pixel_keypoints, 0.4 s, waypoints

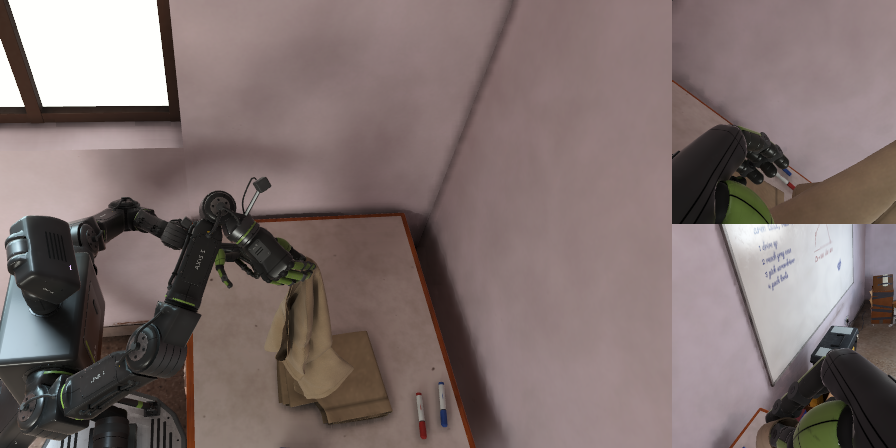R -60 88 1231, 63 29 72, 38 69 -62, 0, tips 15 39 125, 22 50 126, 9 52 127, -12 47 122, -28 49 110. L -246 141 1568, 51 79 -34, -83 35 -43, 68, tips 15 -5 124, 21 -88 125, 4 -88 125, -13 -88 122, -27 -87 110. Base. Camera 1673, 13 -63 -77

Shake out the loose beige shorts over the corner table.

R430540500469556500472567500t505540478i497477488m496486493r500500500l500500500 L387524500391588499423567501t500500500i500499499m500500501r500500500l500497499 B500500500
